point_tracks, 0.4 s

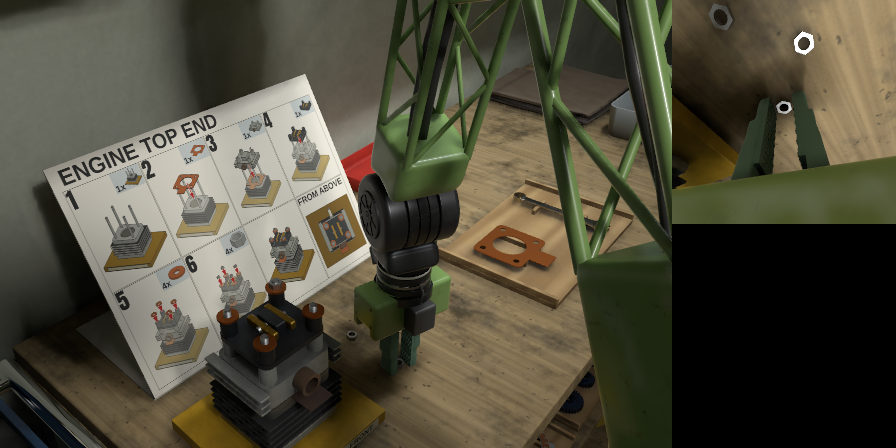R 81 185 855, 1 84 54, 85 -29 44, 19. Base. Camera 614, -1 -84 -54
0: (401.5, 293.3, 0.790)
1: (385.1, 372.2, 0.846)
2: (409.6, 360.5, 0.864)
base: (0.000, 0.000, 0.000)

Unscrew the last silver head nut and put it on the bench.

0: (400.7, 263.6, 0.766)
1: (382.4, 344.9, 0.825)
2: (410.7, 337.2, 0.837)
